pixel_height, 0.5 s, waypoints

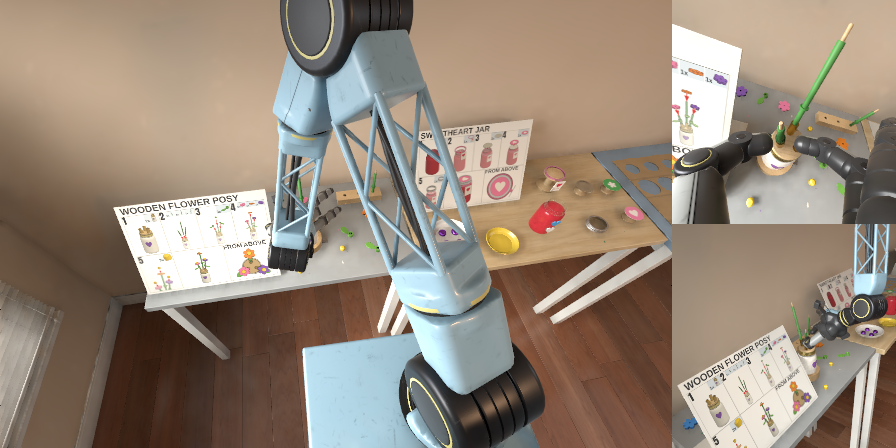R -123 776 579, -8 59 80, 93 -25 27, 25, tips 0 -25 158, 30 123 159, 0 23 160, -30 124 158. Base. Camera 980, 0 82 58, 100 0 0

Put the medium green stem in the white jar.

R317219184487491503501t500500500i500503497m500500500r500501499 B500500500
